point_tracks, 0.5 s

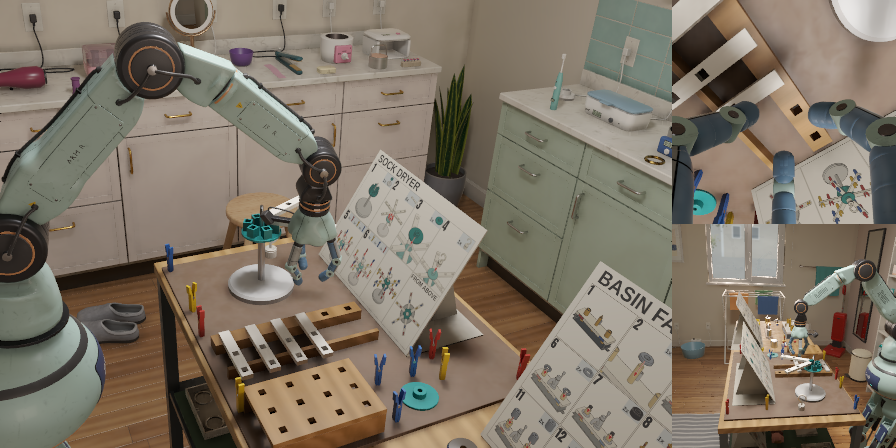R -56 97 1408, -10 84 54, 62 -37 69, 42, tips 0 -29 147, 25 15 147, -25 14 147. Base. Camera 910, 6 -88 -48
0: (311.9, 221.2, 1.343)
1: (297.2, 277.7, 1.386)
2: (317.0, 264.7, 1.429)
3: (0.000, -0.029, 0.147)
4: (0.025, 0.015, 0.147)
5: (-0.025, 0.014, 0.147)
base: (0.000, 0.000, 0.000)

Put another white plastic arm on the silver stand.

0: (319.5, 263.8, 1.328)
1: (300.0, 314.6, 1.383)
2: (328.1, 307.7, 1.409)
3: (0.000, -0.030, 0.147)
